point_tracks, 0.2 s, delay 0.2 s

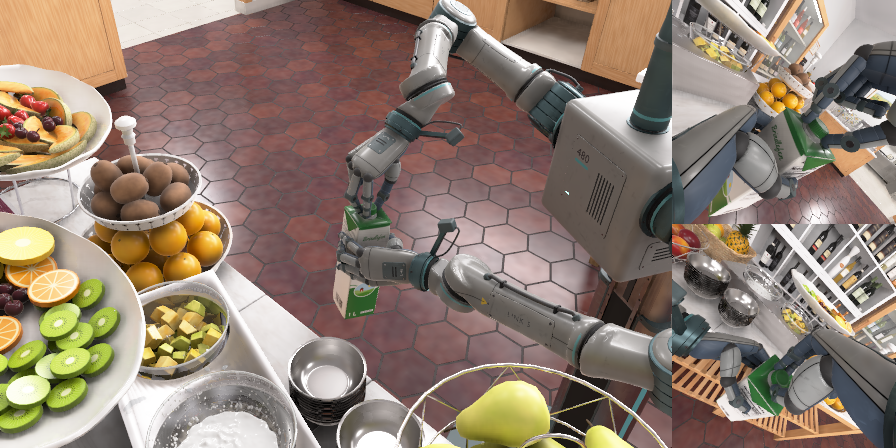R 59 -30 1064, -12 81 57, -77 29 -57, 19, tips 15 29 122, 24 62 123, 6 64 122, -8 29 64, -17 31 56. L 50 22 1108, -28 -42 86, 96 -20 22, 60, tips 6 -12 121, 22 -86 123, 4 -88 123, -13 -90 119, -28 -100 99. Camera 833, 0 -78 -62
0: (379.7, 145.3, 0.995)
1: (376.9, 202.7, 1.075)
2: (360.6, 208.8, 1.053)
3: (0.015, 0.029, 0.122)
4: (0.024, 0.062, 0.123)
5: (0.006, 0.064, 0.122)
6: (-0.008, 0.029, 0.064)
7: (-0.017, 0.031, 0.056)
10: (385.7, 266.4, 1.005)
11: (382.9, 230.4, 1.117)
12: (341.5, 239.2, 1.099)
13: (0.006, -0.012, 0.121)
14: (0.022, -0.086, 0.123)
15: (0.004, -0.088, 0.123)
16: (-0.013, -0.090, 0.119)
17: (-0.028, -0.100, 0.099)

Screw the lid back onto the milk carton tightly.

0: (380.2, 144.6, 0.997)
1: (375.2, 204.1, 1.071)
2: (362.9, 205.8, 1.062)
3: (0.018, 0.044, 0.117)
4: (0.022, 0.053, 0.121)
5: (0.006, 0.056, 0.119)
6: (-0.008, 0.029, 0.063)
7: (-0.017, 0.031, 0.057)
10: (393.2, 264.7, 1.007)
11: (379.3, 229.6, 1.117)
12: (347.0, 238.8, 1.098)
13: (0.016, -0.048, 0.112)
14: (0.021, -0.071, 0.123)
15: (0.005, -0.072, 0.121)
16: (-0.012, -0.085, 0.119)
